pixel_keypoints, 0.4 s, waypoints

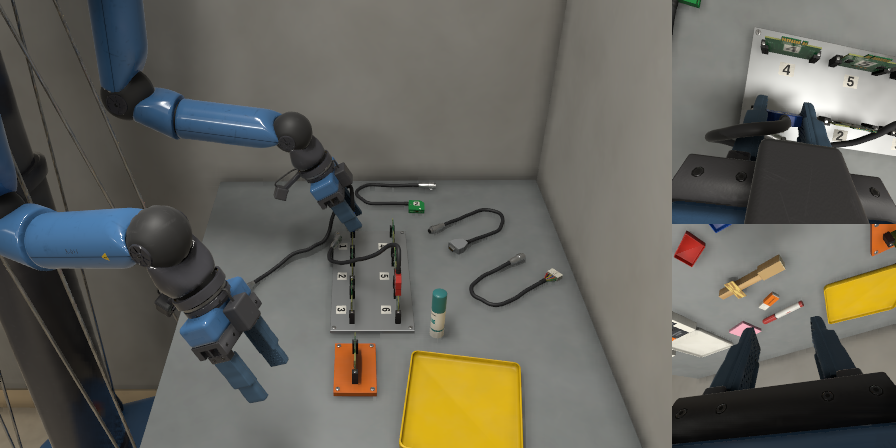R -91 191 886, 52 79 33, 35 -55 76, 54. L 34 -12 1388, 52 70 49, -2 58 -81, 35. Base. Camera 873, -2 -82 -58

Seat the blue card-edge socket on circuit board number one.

R375617500416754500440692500 L485421499516503494516473503 B500500500
